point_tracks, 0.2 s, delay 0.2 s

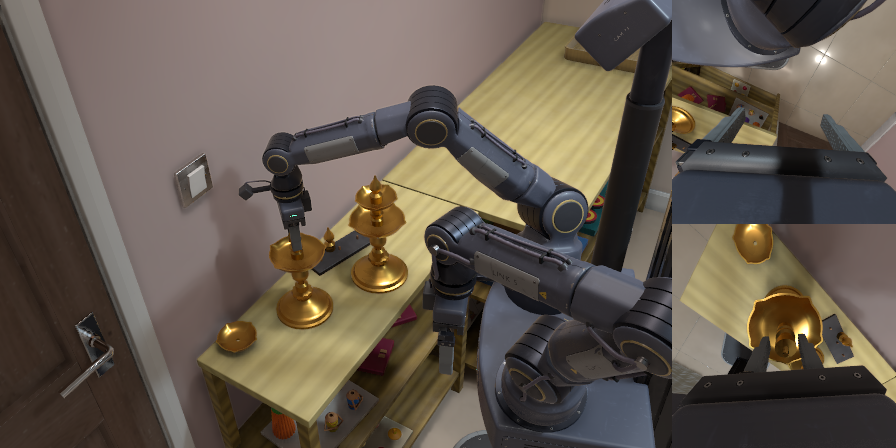R -92 32 1518, 8 78 63, -22 -60 77, 40. L 190 190 1132, 7 78 62, -24 62 -74, 110. Base. Camera 1970, -7 -78 -62
0: (287.1, 193.9, 1.443)
1: (296.1, 245.7, 1.495)
2: (291.3, 229.2, 1.541)
10: (451.9, 285.7, 1.057)
11: (444.7, 368.5, 1.084)
12: (454.1, 309.8, 1.181)
base: (0.000, 0.000, 0.000)

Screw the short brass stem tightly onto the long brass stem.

0: (287.4, 193.7, 1.444)
1: (305.5, 240.3, 1.507)
2: (282.2, 233.9, 1.531)
10: (452.0, 285.6, 1.057)
11: (444.7, 368.4, 1.084)
12: (454.1, 309.8, 1.181)
